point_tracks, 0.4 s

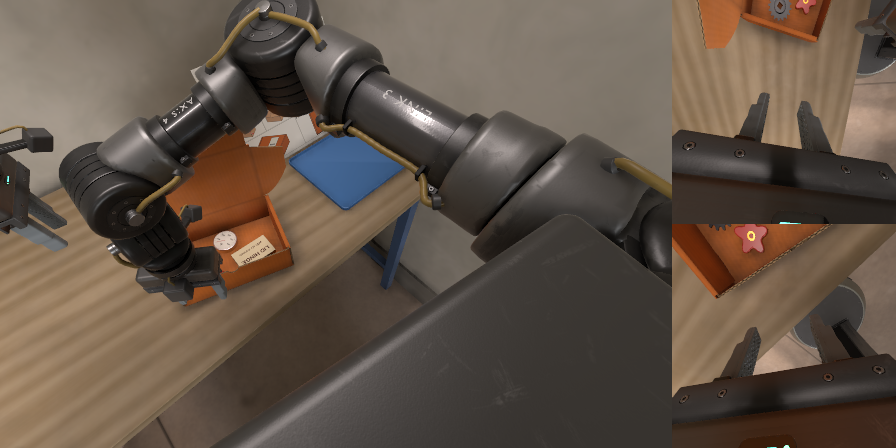R -239 126 584, 0 57 82, 99 -11 8, 59. L -430 12 498, 8 54 84, 45 73 -51, 35. Base. Camera 688, 0 -58 -82
0: (174.5, 261.2, 0.485)
1: (178.8, 296.1, 0.580)
2: (224.0, 290.3, 0.587)
10: (-24.9, 179.9, 0.398)
11: (54.2, 244.6, 0.484)
12: (53.8, 218.0, 0.512)
base: (0.000, 0.000, 0.000)

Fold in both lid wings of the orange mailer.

0: (186.9, 223.9, 0.486)
1: (188.9, 269.2, 0.575)
2: (231.7, 254.3, 0.594)
10: (21.7, 131.0, 0.453)
11: (84.0, 197.5, 0.539)
12: (83.6, 175.4, 0.567)
